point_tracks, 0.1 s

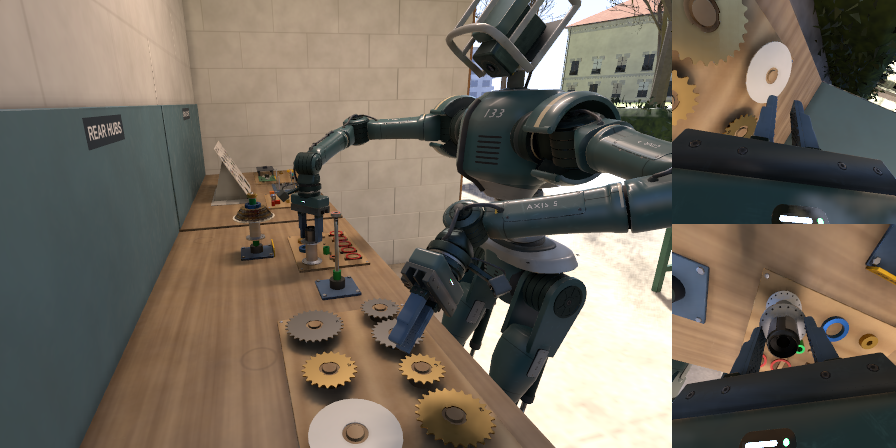R -72 34 1135, 2 96 30, -75 -18 64, 50. L 94 163 553, -54 78 -31, -48 -59 -65, 18. Base. Camera 453, -2 -95 -30
0: (308.4, 194.2, 1.100)
1: (318.9, 237.1, 1.113)
2: (301.7, 232.3, 1.157)
10: (440.2, 268.8, 0.590)
11: (396.2, 332.8, 0.541)
12: (406.3, 343.6, 0.566)
base: (0.000, 0.000, 0.000)

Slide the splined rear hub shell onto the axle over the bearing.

0: (308.5, 194.3, 1.100)
1: (314.0, 235.8, 1.126)
2: (306.6, 233.7, 1.145)
10: (440.3, 268.9, 0.591)
11: (396.2, 332.9, 0.541)
12: (406.3, 343.7, 0.566)
